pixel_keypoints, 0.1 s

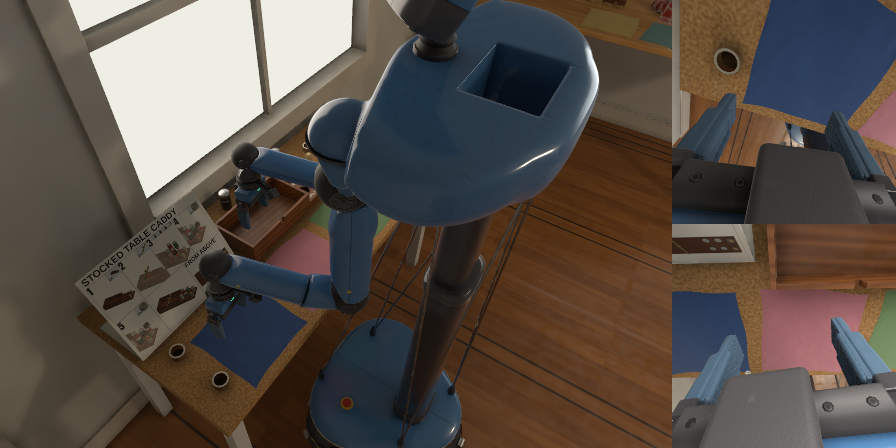R -246 -32 1461, -1 67 74, 41 -67 62, 93. L -277 247 1269, -1 68 74, 41 -67 62, 94. Base. Camera 2050, 1 -67 -74

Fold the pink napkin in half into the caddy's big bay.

R423445512421503513433470510 L394591520409608516393653522 B500500500
